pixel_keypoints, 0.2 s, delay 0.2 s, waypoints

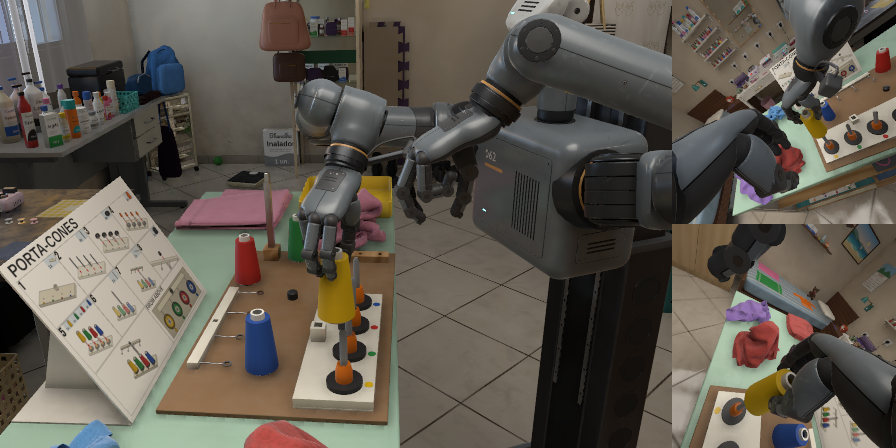R -1 56 888, 1 94 35, -52 31 -80, 35, tips 17 20 123, 26 72 125, 6 71 124, -13 42 56. L 132 -21 799, 3 93 38, 100 -6 7, 34, tips 17 -21 124, 26 -72 124, 6 -73 125, -13 -40 66. Camera 623, -3 -93 -37

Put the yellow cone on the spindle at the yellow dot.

R503449504511558498497574510t502519496i499490498m500492498r500500500 L602338501620473500579476501t500500500i500500500m500500500r500500500
